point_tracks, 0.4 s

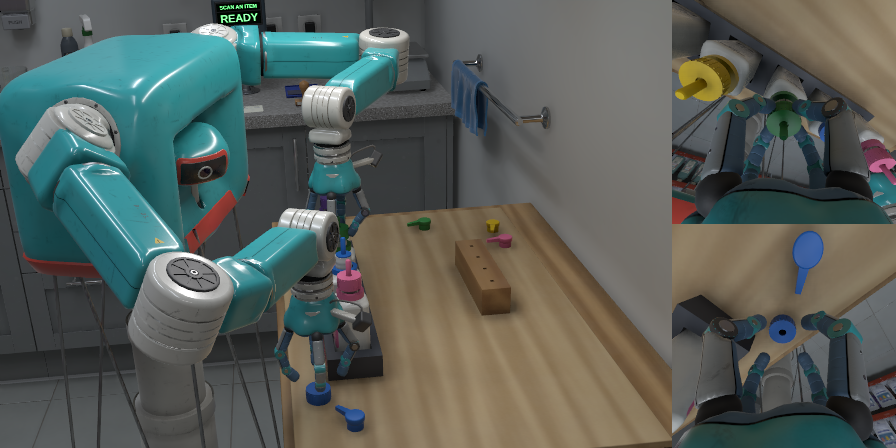R -26 212 1240, 5 93 38, -99 9 -8, 54, tips 0 -34 123, 33 0 123, 0 34 123, -34 0 123. L 4 11 1447, 7 92 39, 98 0 -18, 30, tips 0 21 121, 21 0 122, 0 -22 122, -21 0 122. Base. Camera 730, -5 -92 -38
0: (311.7, 295.4, 1.195)
1: (342.4, 367.1, 1.243)
2: (291.5, 372.3, 1.237)
3: (0.000, -0.034, 0.123)
4: (0.033, 0.000, 0.123)
5: (0.000, 0.034, 0.123)
6: (-0.034, 0.000, 0.123)
10: (332.2, 162.0, 1.401)
11: (351.8, 229.4, 1.443)
12: (322.9, 229.3, 1.452)
13: (0.000, 0.021, 0.121)
14: (0.021, 0.000, 0.122)
15: (0.000, -0.022, 0.122)
16: (-0.021, 0.000, 0.122)
base: (0.000, 0.000, 0.000)

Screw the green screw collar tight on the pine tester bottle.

0: (311.6, 295.4, 1.195)
1: (342.2, 367.0, 1.243)
2: (291.5, 372.3, 1.237)
3: (0.000, -0.033, 0.123)
6: (-0.033, 0.000, 0.124)
10: (332.5, 162.1, 1.402)
11: (341.8, 232.9, 1.434)
12: (333.0, 226.1, 1.463)
13: (0.000, 0.009, 0.115)
14: (-0.001, 0.000, 0.111)
15: (0.000, -0.001, 0.112)
16: (0.000, 0.000, 0.111)
